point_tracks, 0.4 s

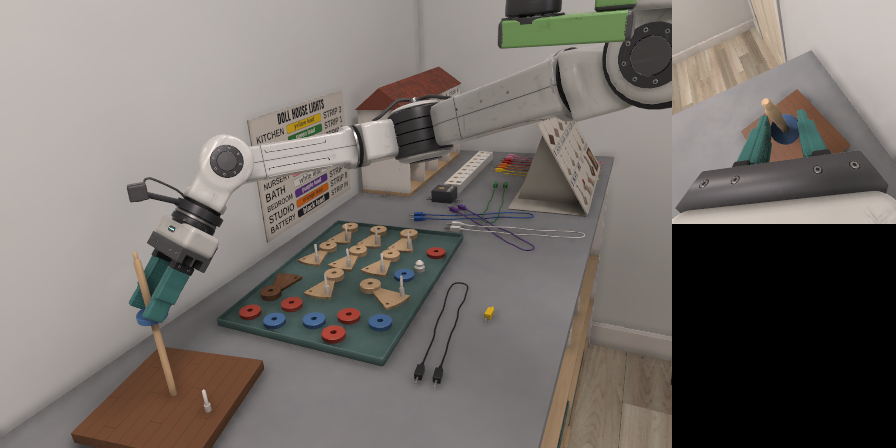R -257 112 679, -44 89 -14, -67 -22 71, 38. Base. Camera 509, -10 -92 -38
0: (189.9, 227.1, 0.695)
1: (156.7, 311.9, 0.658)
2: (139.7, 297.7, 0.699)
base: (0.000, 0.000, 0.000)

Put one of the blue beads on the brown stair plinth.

0: (202.1, 281.6, 0.729)
1: (169.9, 364.0, 0.694)
2: (155.3, 349.7, 0.730)
